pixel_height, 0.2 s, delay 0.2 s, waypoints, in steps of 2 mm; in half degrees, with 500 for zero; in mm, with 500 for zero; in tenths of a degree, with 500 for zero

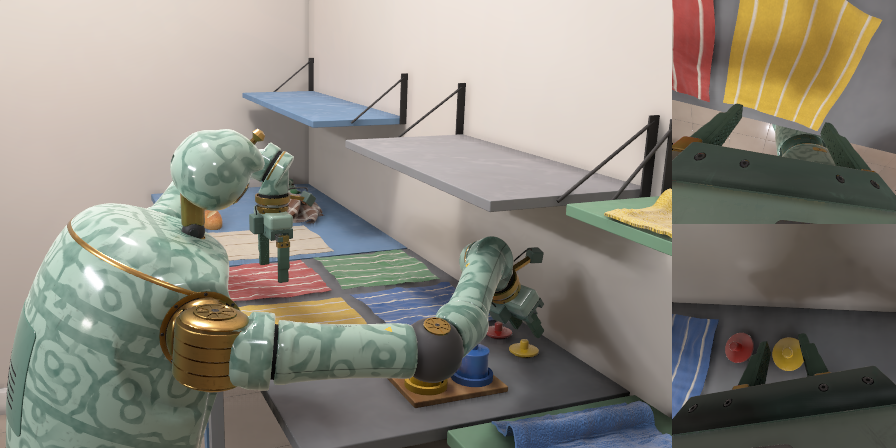R 371 569 1369, 50 76 42, 62 3 -78, 41. L -122 494 1485, 0 100 0, 39 0 -92, 110. Base. Camera 1408, 0 26 97, 100 -1 0

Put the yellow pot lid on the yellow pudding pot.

R525329415500501500500 L272266457 B500500500
